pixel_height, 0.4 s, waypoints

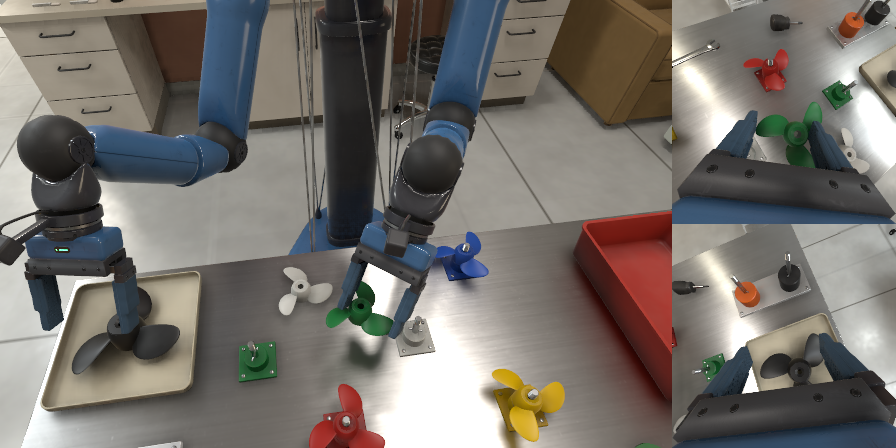R -330 488 264, -2 86 -52, -100 0 5, 94. L 43 526 290, -34 79 -52, -84 0 55, 72. Camera 631, -1 75 66, 100 1 0

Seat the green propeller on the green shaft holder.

R090318143 L275335106507523494492
